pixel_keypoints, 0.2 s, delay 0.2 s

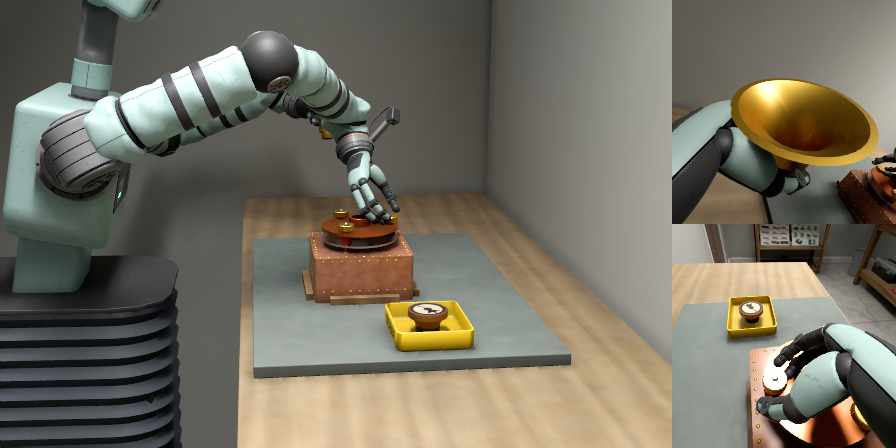R 88 -21 1603, 60 80 3, -45 37 -82, 33, tips 13 16 104, 20 63 105, 3 59 105. L -19 -211 1981, 9 53 -84, -100 3 -8, 27, tips 13 -19 105, 20 -58 106, 5 -60 105. Base. Camera 1363, -1 -97 -25

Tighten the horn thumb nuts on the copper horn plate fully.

R507388497558465498543483494t500499500i500500500m507515501 L485310499482347500497346499t501487497i499505499m500506498 B500500500
